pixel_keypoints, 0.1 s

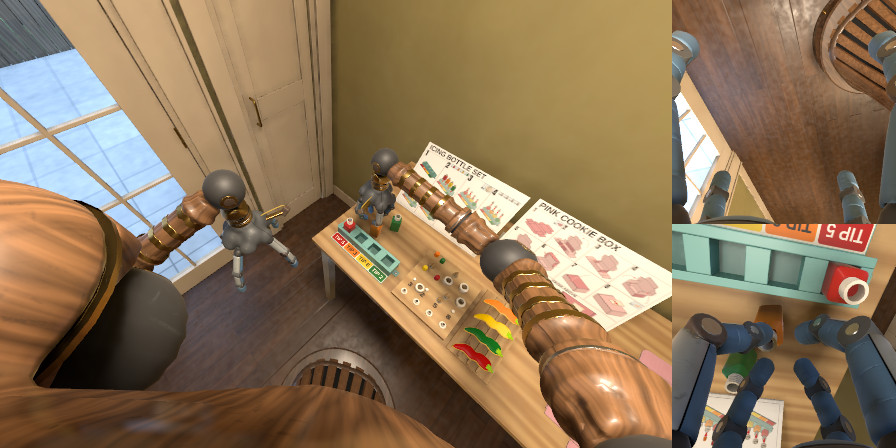R 148 -34 989, 0 55 83, -14 -83 55, 38, tips 0 -29 179, 28 0 179, 0 29 179, -28 0 178. L -229 88 742, 0 56 83, 96 24 -16, 195, tips 0 110 179, 110 0 179, 0 -110 179, -110 0 179. Base. Camera 933, 0 -56 -83

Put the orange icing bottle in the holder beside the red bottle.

R546460509542496511539481504t500499500i501500499 L412510500457556500392529500 B500500500
